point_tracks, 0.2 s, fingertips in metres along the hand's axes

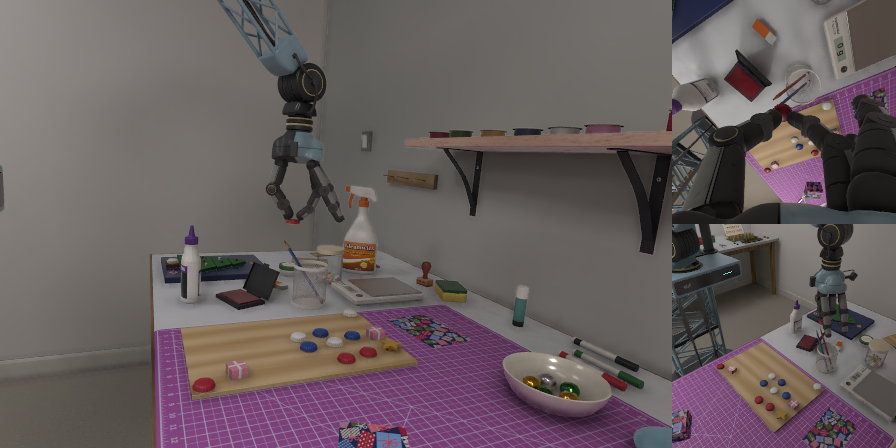R -94 -32 961, -7 99 15, 100 8 -5, 6, tips 0 -15 176, 30 98 175, 0 14 178, -30 104 173. Camera 344, 7 -99 -15
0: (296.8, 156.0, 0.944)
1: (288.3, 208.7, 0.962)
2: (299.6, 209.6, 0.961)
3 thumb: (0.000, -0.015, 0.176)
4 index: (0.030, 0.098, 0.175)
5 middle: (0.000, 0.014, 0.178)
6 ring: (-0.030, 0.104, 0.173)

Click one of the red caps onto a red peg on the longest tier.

0: (279.0, 153.5, 0.979)
1: (271.9, 204.4, 0.997)
2: (280.3, 205.1, 0.997)
3 thumb: (0.000, -0.007, 0.173)
4 index: (0.030, 0.097, 0.176)
5 middle: (0.000, 0.001, 0.173)
6 ring: (-0.030, 0.109, 0.169)
